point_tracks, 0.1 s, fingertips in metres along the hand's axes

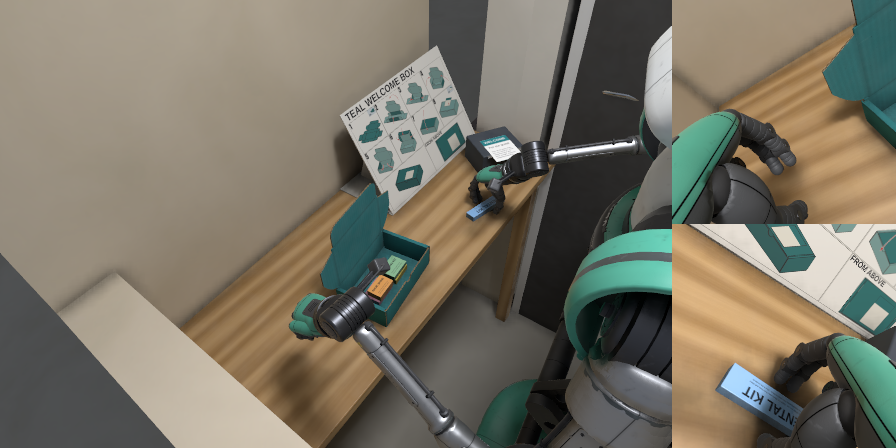R 392 -53 1250, 14 70 70, -56 -52 64, 47, tips 15 15 124, 24 78 125, 6 78 125, -10 40 66, -21 39 59. L -13 196 896, 21 61 77, 77 38 -52, 32, tips 15 -24 124, 23 -71 126, 6 -71 125, -10 -40 66, -22 -39 59. Base. Camera 910, -13 -70 -70
0: (489.4, 166.6, 1.166)
1: (495.8, 209.2, 1.229)
2: (476.0, 196.3, 1.272)
3 thumb: (0.015, 0.015, 0.124)
4 index: (0.024, 0.078, 0.125)
5 middle: (0.006, 0.078, 0.125)
6 ring: (-0.010, 0.040, 0.066)
7 little: (-0.021, 0.039, 0.059)
10: (311.7, 296.9, 0.804)
11: (338.7, 335.4, 0.883)
12: (317.4, 321.6, 0.909)
13 thumb: (0.015, -0.024, 0.124)
14 index: (0.023, -0.071, 0.126)
15 middle: (0.006, -0.071, 0.125)
16 ring: (-0.010, -0.040, 0.066)
17 little: (-0.022, -0.039, 0.059)
base: (0.000, 0.000, 0.000)

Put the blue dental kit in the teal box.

0: (489.4, 168.3, 1.170)
1: (495.8, 210.8, 1.232)
2: (476.0, 197.7, 1.275)
4 index: (0.024, 0.077, 0.125)
6 ring: (-0.010, 0.041, 0.066)
10: (311.6, 296.9, 0.804)
11: (338.7, 335.4, 0.882)
12: (317.3, 321.5, 0.909)
17 little: (-0.021, -0.039, 0.059)
